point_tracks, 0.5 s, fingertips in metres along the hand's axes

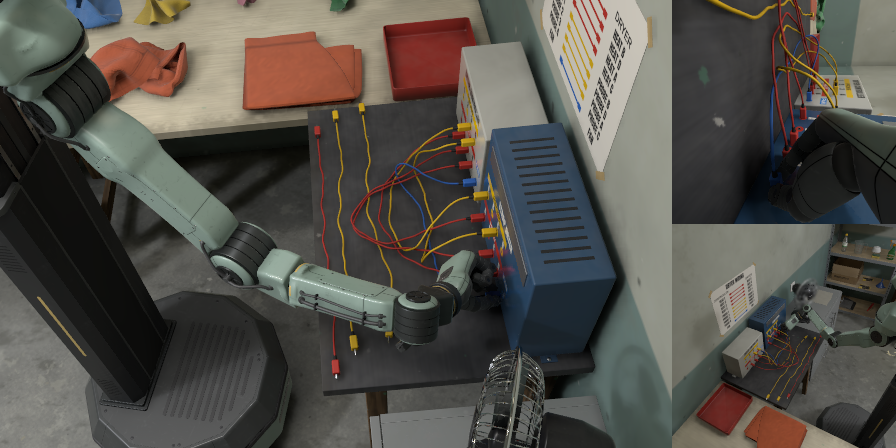R 294 131 1339, 81 30 50, -8 -80 60, 0, tips 21 44 148, 22 70 151, 8 54 76, -13 51 68. Base. Camera 1222, -7 -59 -80
0: (444.3, 276.0, 1.279)
1: (492.0, 297.0, 1.333)
2: (489.7, 287.9, 1.345)
3 thumb: (0.021, 0.044, 0.148)
4 index: (0.022, 0.070, 0.151)
5 middle: (0.008, 0.054, 0.076)
6 ring: (-0.013, 0.051, 0.068)
base: (0.000, 0.000, 0.000)

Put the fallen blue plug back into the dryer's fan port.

0: (449.3, 276.3, 1.282)
1: (497.8, 296.7, 1.334)
2: (495.6, 287.7, 1.346)
3 thumb: (0.024, 0.072, 0.137)
4 index: (0.027, 0.041, 0.138)
